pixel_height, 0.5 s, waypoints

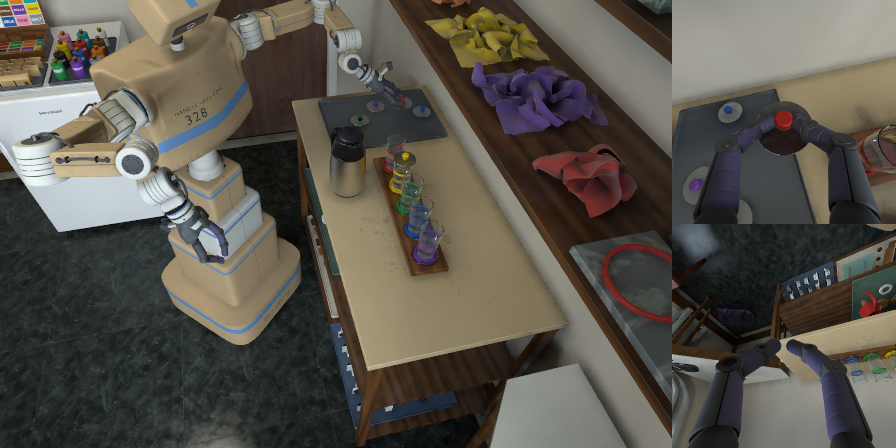R -262 932 668, 42 90 -10, 23 0 97, 5, tips 0 -11 146, 0 10 147. L 249 1008 1417, 80 60 0, 0 0 -100, 16, tips 0 16 146, 0 -16 146. Base. Camera 1205, 1 77 64, 100 -2 0

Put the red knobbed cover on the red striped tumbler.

R220254273500500500499i500500500 L389119206500518500485t500488495i500520492 B500500500
